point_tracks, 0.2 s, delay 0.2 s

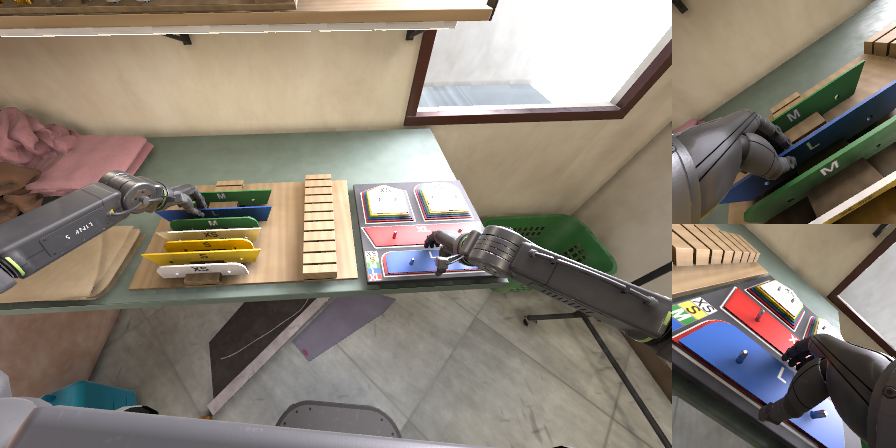R 237 83 637, -8 63 77, -7 -77 63, 66, tips 13 0 105, 18 79 105, 3 79 105, -11 79 102, -23 77 91. L -358 -33 701, 20 60 77, 5 78 -62, 0, tips 13 -32 104, 19 -44 105, 5 -44 105, -9 -34 53, -18 -33 48. Base. Head 4 51. Camera 582, 0 -63 -78
0: (454.1, 226.3, 0.545)
1: (438.4, 272.9, 0.610)
2: (427.6, 242.5, 0.664)
3: (0.013, 0.000, 0.105)
4: (0.018, 0.079, 0.105)
5: (0.003, 0.079, 0.105)
6: (-0.011, 0.079, 0.102)
7: (-0.023, 0.077, 0.091)
10: (169.5, 177.5, 0.608)
11: (199.5, 213.5, 0.695)
12: (201.4, 207.9, 0.707)
13: (0.013, -0.032, 0.104)
14: (0.019, -0.044, 0.105)
15: (0.005, -0.044, 0.105)
16: (-0.009, -0.034, 0.053)
17: (-0.018, -0.033, 0.048)
base: (0.000, 0.000, 0.000)
head: (0.076, 0.890)

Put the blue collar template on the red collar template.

0: (459.3, 216.7, 0.521)
1: (442.5, 266.7, 0.586)
2: (430.7, 235.0, 0.641)
3: (0.013, -0.001, 0.105)
4: (0.018, 0.080, 0.105)
5: (0.003, 0.080, 0.105)
6: (-0.011, 0.080, 0.102)
7: (-0.023, 0.081, 0.089)
10: (162.7, 167.3, 0.585)
11: (194.6, 205.8, 0.671)
12: (196.7, 200.2, 0.684)
13: (0.015, -0.051, 0.096)
14: (0.017, -0.036, 0.101)
15: (0.004, -0.036, 0.100)
16: (-0.009, -0.034, 0.051)
17: (-0.017, -0.034, 0.046)
head: (0.078, 0.890)
